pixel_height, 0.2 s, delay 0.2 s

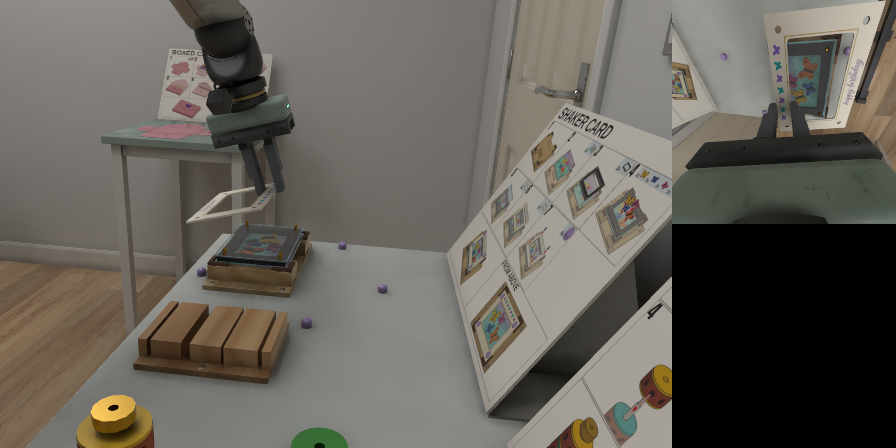R -87 211 790, 27 96 7, -96 26 10, 18. Base. Camera 342, 2 32 95, 100 -5 0

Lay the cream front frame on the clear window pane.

R280212080503500527482 B500500500
